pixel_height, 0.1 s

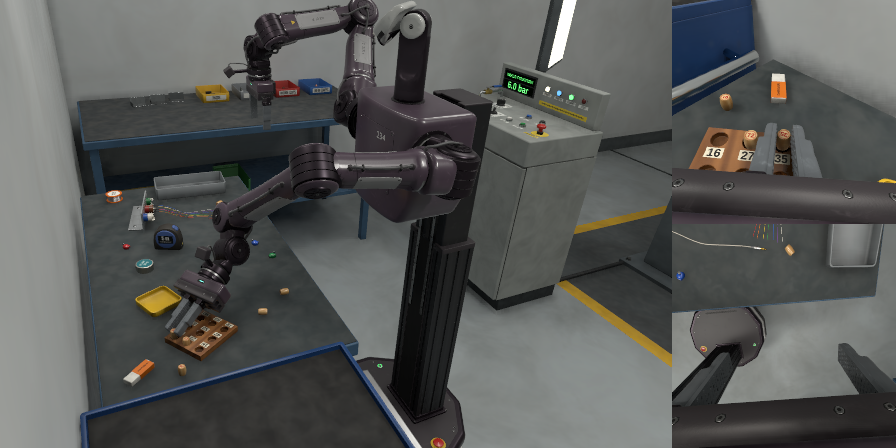R -203 498 1543, 0 100 0, -43 0 90, 110. L -301 740 875, -45 45 -77, -87 0 50, 15. Base. Camera 775, 2 48 88, 100 -5 0

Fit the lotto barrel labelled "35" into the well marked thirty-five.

R259119276500500500500 L175329028500500500485
